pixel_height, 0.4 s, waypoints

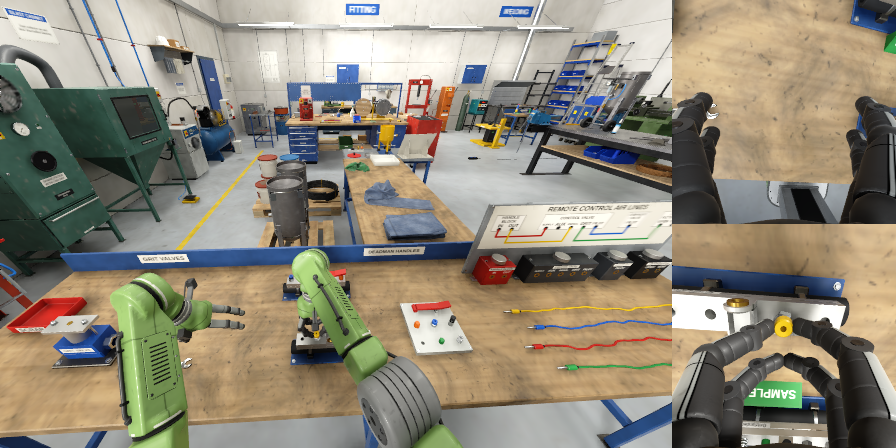R -60 634 407, 0 100 0, -99 0 -15, 13, tips 18 -15 146, 18 14 147, -18 6 144, -18 -7 144. L -339 575 375, 7 92 38, 98 -15 17, 126, tips 18 74 147, 18 -74 147, -18 -74 147, -18 74 147. Base. Camera 733, 0 54 84, 100 0 0

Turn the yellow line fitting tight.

R317327099501533500487t500507497i500490496m500498499r500502499 L213325157 B500500500
